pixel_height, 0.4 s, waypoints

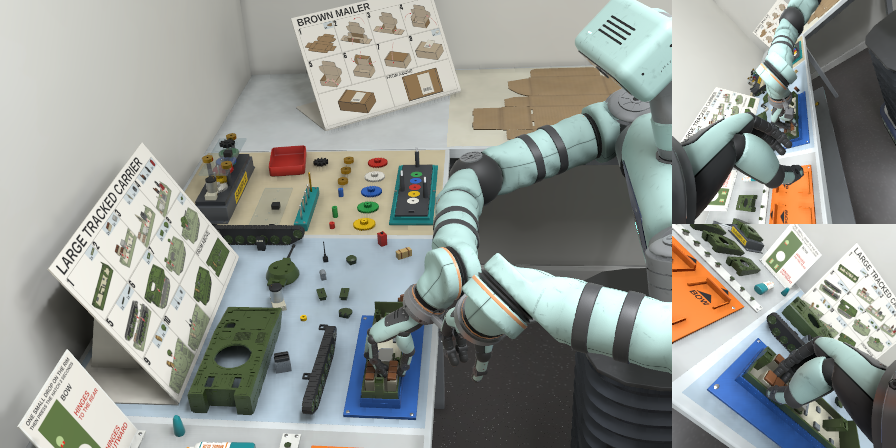R 11 869 990, 0 100 -3, -98 0 17, 13, tips 12 24 105, 17 50 106, 4 50 105. L 107 715 814, 0 100 0, 40 0 -92, 26, tips 13 -20 104, 18 -59 105, 4 -58 105. Base. Camera 919, -4 52 85, 100 9 0

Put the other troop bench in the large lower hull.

R390369048500500499509t500497500i500504500m500509501 L467364204500500500501t500500500i500500500m500500500 B500500500
